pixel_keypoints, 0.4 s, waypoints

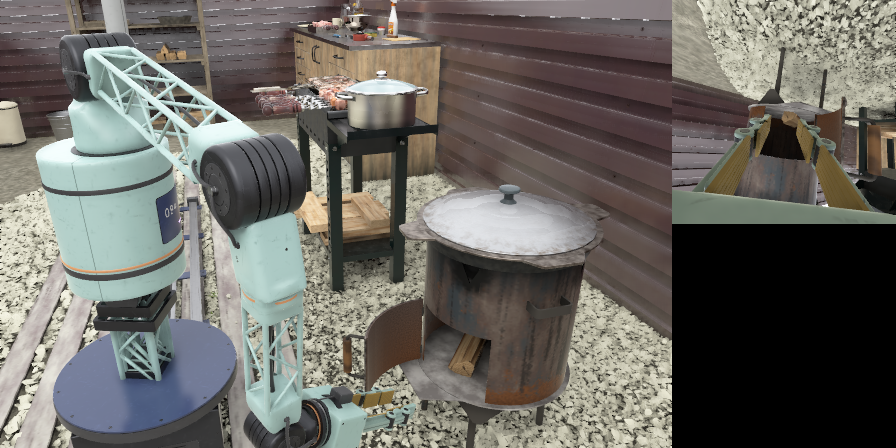R 131 401 1191, 71 9 70, -65 -28 70, 53. Base. Camera 1052, -2 -92 -40

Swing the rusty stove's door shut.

R452718571503733551488707555 B500500500
